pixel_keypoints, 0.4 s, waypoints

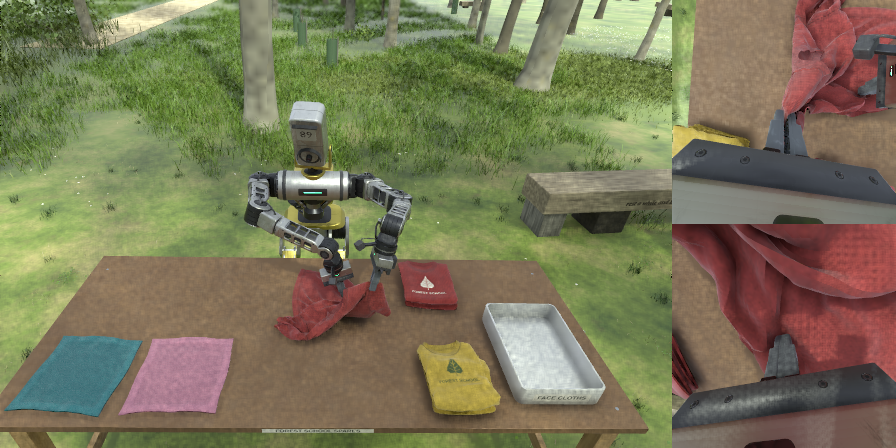R 26 254 1532, 25 81 53, -95 31 -3, 0. L 115 193 1300, -24 91 34, -5 -36 93, 4. Base. Camera 1803, 2 -84 -54

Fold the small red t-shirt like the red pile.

R498565502509601502503603502 L547536495535584498537591491 B500500500
